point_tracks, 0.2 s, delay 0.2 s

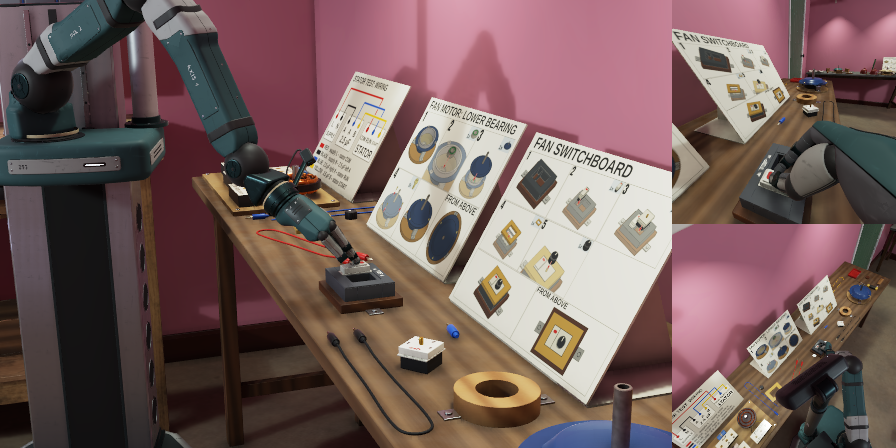R 27 55 1562, 65 67 37, 28 23 -93, 0, tips 17 40 123, 17 53 124, 6 43 74. Base. Camera 509, -3 -97 -25
0: (303.2, 207.3, 1.518)
1: (349.3, 254.9, 1.571)
2: (352.9, 258.1, 1.553)
3: (0.017, 0.040, 0.123)
4: (0.017, 0.053, 0.124)
5: (0.006, 0.043, 0.074)
base: (0.000, 0.000, 0.000)

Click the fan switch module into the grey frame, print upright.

0: (303.8, 203.2, 1.516)
1: (349.2, 251.2, 1.570)
2: (352.8, 254.5, 1.551)
3: (0.015, 0.042, 0.122)
4: (0.017, 0.052, 0.123)
5: (0.006, 0.043, 0.071)
